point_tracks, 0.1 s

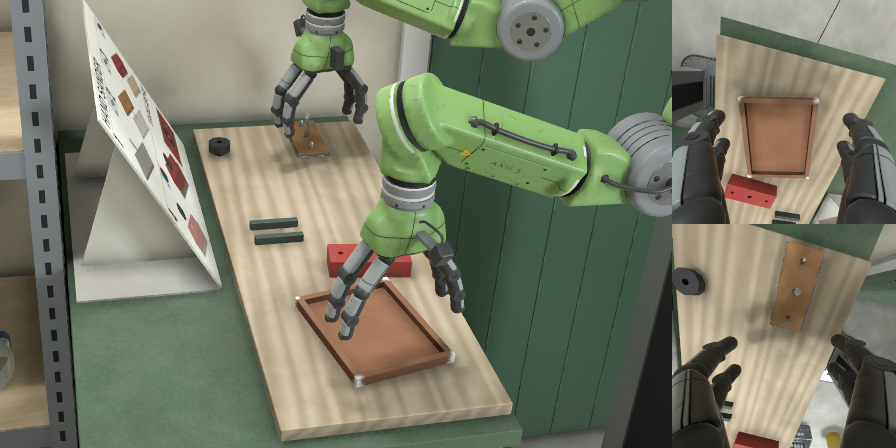R -26 -168 1769, -6 85 52, 87 -21 44, 104, tips 18 -60 147, 18 61 147, -18 60 146, -18 -61 147. L 71 99 1326, -6 85 52, -90 18 -40, 126, tips 18 74 147, 18 -74 147, -18 -74 147, -18 74 147. Base. Camera 870, 6 -85 -52
0: (322.6, 45.9, 1.707)
1: (283.1, 123.4, 1.742)
2: (352.3, 110.3, 1.797)
3: (0.018, -0.060, 0.147)
4: (0.018, 0.061, 0.147)
5: (-0.018, 0.060, 0.146)
6: (-0.018, -0.061, 0.147)
10: (404.0, 219.9, 1.264)
11: (339.4, 319.7, 1.297)
12: (448.0, 294.1, 1.355)
13: (0.018, 0.074, 0.147)
14: (0.018, -0.074, 0.147)
15: (-0.018, -0.074, 0.147)
16: (-0.018, 0.074, 0.147)
base: (0.000, 0.000, 0.000)

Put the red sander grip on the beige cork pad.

0: (330.3, 59.6, 1.664)
1: (298.1, 141.0, 1.695)
2: (352.9, 123.5, 1.758)
3: (0.018, -0.056, 0.147)
4: (0.018, 0.049, 0.147)
5: (-0.018, 0.047, 0.146)
6: (-0.018, -0.049, 0.147)
10: (404.1, 220.1, 1.264)
11: (339.5, 319.9, 1.297)
12: (448.1, 294.2, 1.355)
